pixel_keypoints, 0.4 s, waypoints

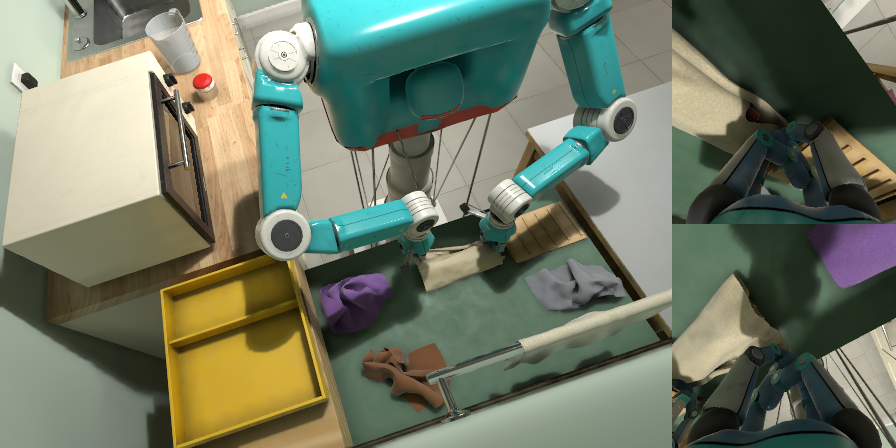R 202 73 1032, 14 46 88, -41 -78 47, 0, tips 0 -1 118, -17 0 79, 0 9 122, 11 0 102. L 410 46 1063, 15 46 87, -23 -84 49, 0, tips 0 -2 113, -17 0 77, 0 -11 122, 11 0 99. Base. Camera 1773, -14 -46 -88

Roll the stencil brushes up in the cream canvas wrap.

Rt500505497i500500501m500490494r503500497 L663490498t500496498i500500502m500506498r504500494 B500500500
